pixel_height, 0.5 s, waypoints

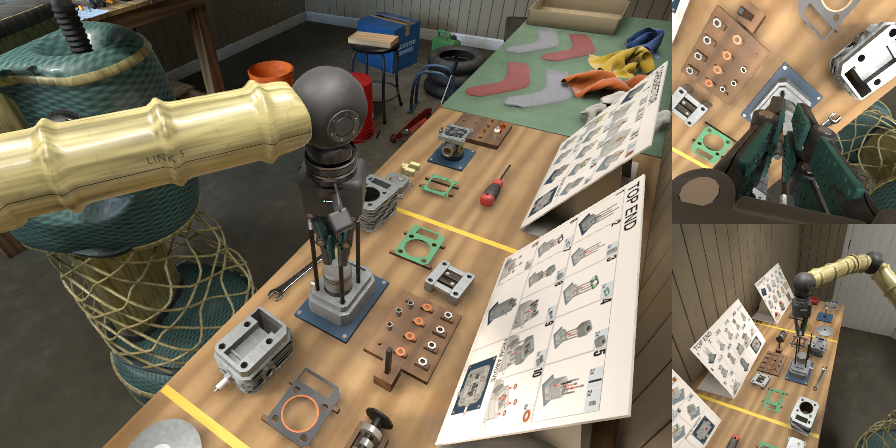R -17 439 448, 1 100 9, -99 -1 16, 10. Base. Camera 655, -3 66 75, 100 4 0

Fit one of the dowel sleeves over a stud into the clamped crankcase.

R338283133535500494498 B500500500
